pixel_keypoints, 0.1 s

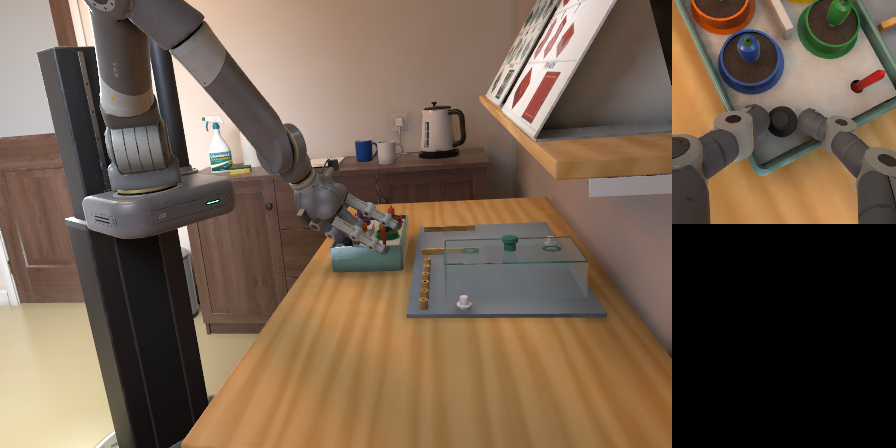R 24 27 1218, 48 63 62, 77 5 -64, 22, tips 0 -24 176, 30 124 157, 0 22 179, -30 119 162. Base. Camera 422, -9 -96 -26

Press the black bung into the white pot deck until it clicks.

R486456509503514502517515500t500500500i500500500m500499500r500503497 B500500500
